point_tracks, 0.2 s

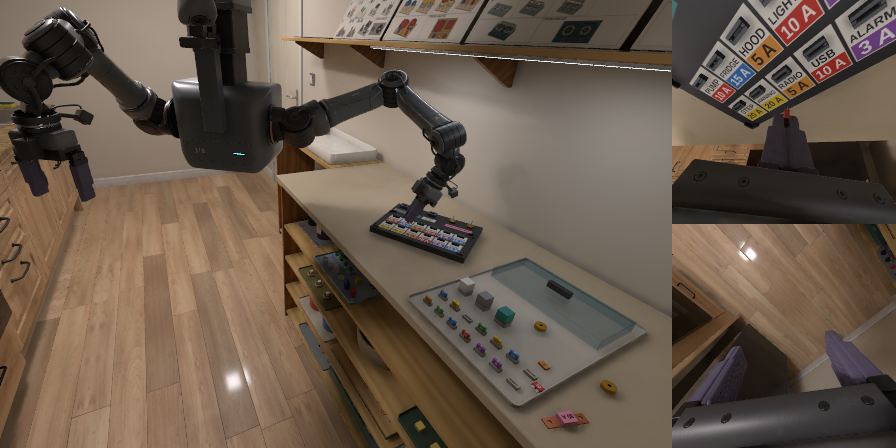R -549 -66 685, -5 88 47, 99 10 -10, 94. L 236 -23 1090, -49 78 38, 8 47 -88, 4. Base. Camera 572, 5 -88 -47
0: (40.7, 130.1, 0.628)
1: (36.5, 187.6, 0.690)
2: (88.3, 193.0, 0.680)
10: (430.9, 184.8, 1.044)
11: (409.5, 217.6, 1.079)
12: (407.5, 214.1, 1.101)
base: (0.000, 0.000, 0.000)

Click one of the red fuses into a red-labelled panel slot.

0: (40.6, 130.1, 0.628)
1: (36.5, 187.6, 0.690)
2: (88.2, 193.0, 0.680)
10: (424.8, 181.3, 1.077)
11: (402.8, 211.0, 1.126)
12: (402.9, 208.5, 1.144)
